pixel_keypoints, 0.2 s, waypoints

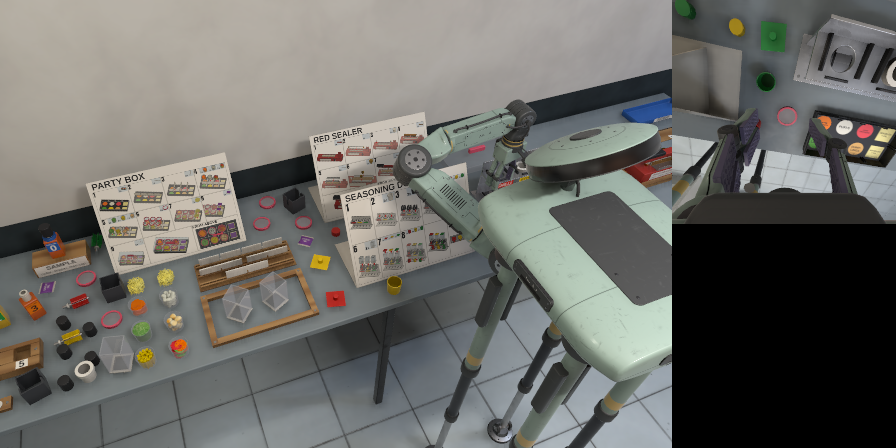R 530 -144 1709, 0 69 72, 84 -39 37, 64. Base. Camera 2107, 0 -69 -72

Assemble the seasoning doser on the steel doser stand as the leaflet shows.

R663399484646452484664436486 B500500500
